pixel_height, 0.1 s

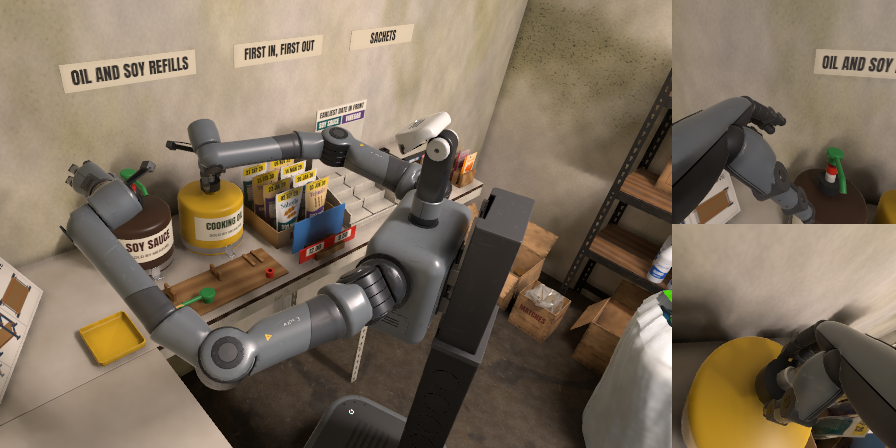R -286 749 1237, -1 100 0, 5 0 100, 50, tips 17 12 124, 27 79 125, 6 79 125, -14 43 56. L -434 592 927, -3 65 76, 90 35 -26, 96, tips 17 13 122, 29 -106 123, 6 -107 125, -18 -107 121. Base. Camera 957, 6 57 82, 99 -11 0

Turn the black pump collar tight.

R209180208500495500501t500499500i500501500m500501500r500499500 L109182365 B500500500
